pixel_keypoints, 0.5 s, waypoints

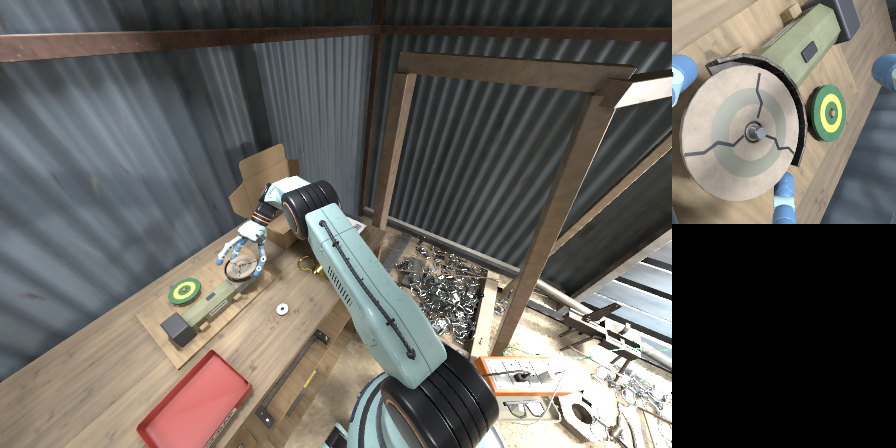R -328 131 746, -44 89 -8, -89 -45 -9, 124, tips 0 -70 147, 61 35 147, -60 35 147. Base. Camera 720, 0 -74 -67

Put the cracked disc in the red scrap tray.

R418509500418569499384545502t500516502i500500500m512492502
